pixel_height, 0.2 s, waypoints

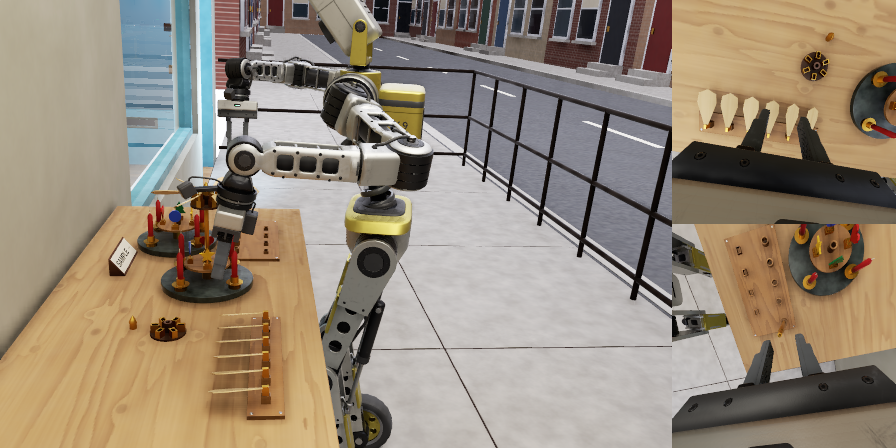R -264 364 1715, 1 98 -21, -100 -1 -10, 32. L -186 438 1006, -21 98 -2, -6 1 100, 40. Base. Camera 610, 2 33 95, 100 -5 0

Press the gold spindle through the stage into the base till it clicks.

R238144241500500499500 L219266172 B500500500
